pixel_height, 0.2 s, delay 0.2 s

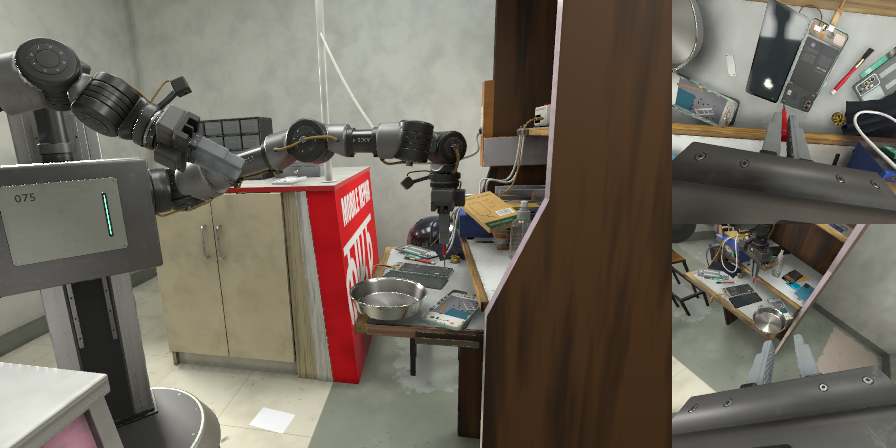R -171 37 640, 85 51 12, 40 -49 -78, 28. L 242 238 872, 1 100 0, 37 0 93, 9. Camera 337, -1 21 98, 100 5 0

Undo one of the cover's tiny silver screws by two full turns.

R234168298500500500500 L444236102500499501492
